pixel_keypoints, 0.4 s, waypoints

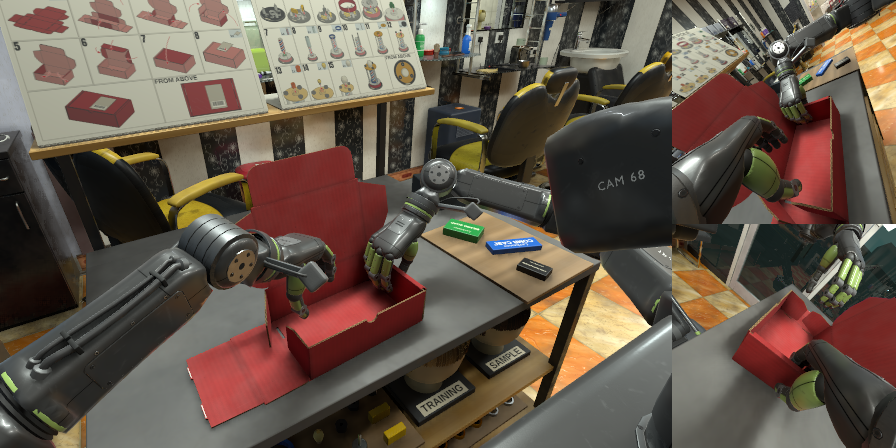R 112 117 757, -4 90 43, -81 23 -55, 5, tips 15 41 123, 19 60 124, 4 62 126, -12 61 121, -27 64 109. L -32 105 599, 17 73 66, -44 66 -61, 58, tips 15 -10 124, 21 -83 125, 4 -84 126, -13 -84 122, -28 -86 110. Base. Camera 1366, -3 -87 -49

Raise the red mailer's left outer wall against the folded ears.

R563506501559585499552590503t503517493i501480491m500500500r500500500l500500500 L386541476403647491445591460t500500500i500500500m500500500r501500500l500500500 B500500500
